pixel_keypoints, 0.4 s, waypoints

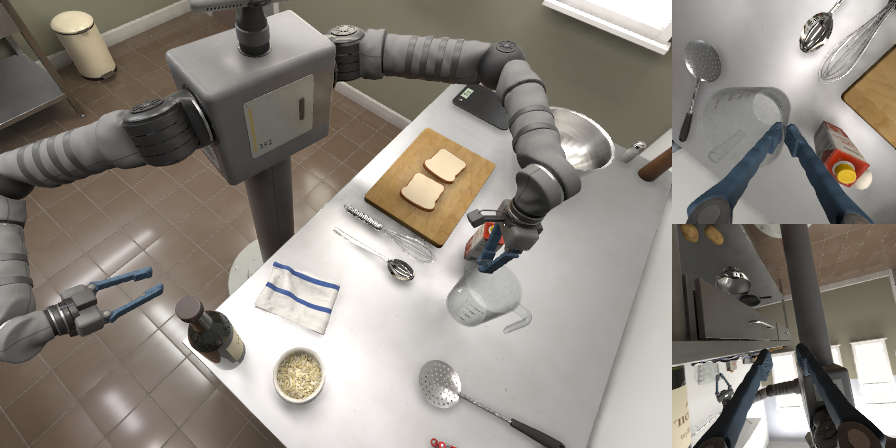R -439 137 818, 65 -30 69, -67 -66 34, 38. L 340 92 782, -9 66 75, 9 -74 66, 3. Camera 815, 8 -52 -85

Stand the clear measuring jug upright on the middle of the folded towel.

R258620500 L654482421629535428630543432
